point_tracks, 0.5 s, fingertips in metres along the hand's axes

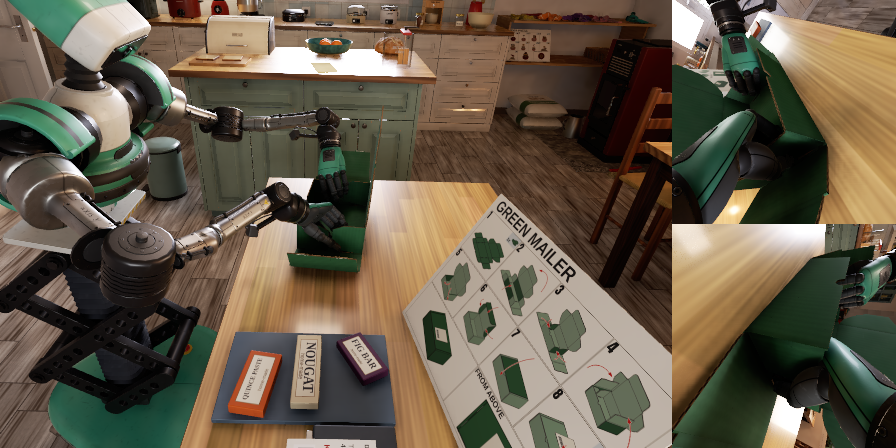R 1 49 1023, 67 71 22, 14 -41 90, 0, tips 14 39 124, 20 51 126, 5 51 123, -12 48 119, -27 47 109. L -13 -79 1219, 18 85 49, 9 -51 85, 0, tips 15 -42 124, 23 -52 124, 0 -56 126, -12 -45 120, -28 -51 109. Base. Camera 1400, 3 -85 -52
0: (301.3, 208.0, 0.996)
1: (335.0, 245.4, 1.014)
2: (336.2, 241.6, 1.032)
3 thumb: (0.014, 0.039, 0.124)
4 index: (0.020, 0.051, 0.126)
5 middle: (0.005, 0.051, 0.123)
6 ring: (-0.012, 0.048, 0.119)
7 little: (-0.027, 0.047, 0.109)
10: (322.5, 156.8, 1.160)
11: (330.9, 194.0, 1.227)
12: (330.2, 197.1, 1.210)
13 thumb: (0.015, -0.042, 0.124)
14 index: (0.023, -0.052, 0.124)
15 middle: (0.000, -0.056, 0.126)
16 ring: (-0.012, -0.045, 0.120)
17 little: (-0.028, -0.051, 0.109)
base: (0.000, 0.000, 0.000)

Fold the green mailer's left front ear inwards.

0: (298.4, 212.4, 1.003)
1: (334.0, 248.2, 1.014)
2: (335.6, 244.3, 1.032)
3 thumb: (0.025, 0.074, 0.105)
4 index: (0.019, 0.031, 0.116)
5 middle: (0.005, 0.047, 0.121)
6 ring: (-0.011, 0.045, 0.118)
7 little: (-0.028, 0.047, 0.109)
10: (323.0, 159.1, 1.162)
11: (331.4, 196.0, 1.229)
12: (330.7, 199.2, 1.212)
13 thumb: (0.020, -0.075, 0.107)
14 index: (0.020, -0.037, 0.117)
15 middle: (0.005, -0.039, 0.117)
16 ring: (-0.012, -0.043, 0.119)
